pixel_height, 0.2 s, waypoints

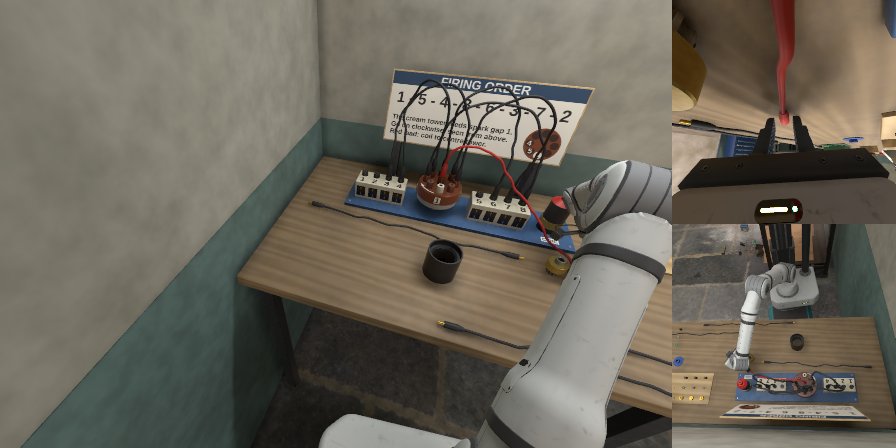R 656 576 399, 38 70 -61, 81 7 59, 25. Base. Camera 599, 0 68 73, 100 0 0

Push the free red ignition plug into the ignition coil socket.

R618290017500500500500 B500500500
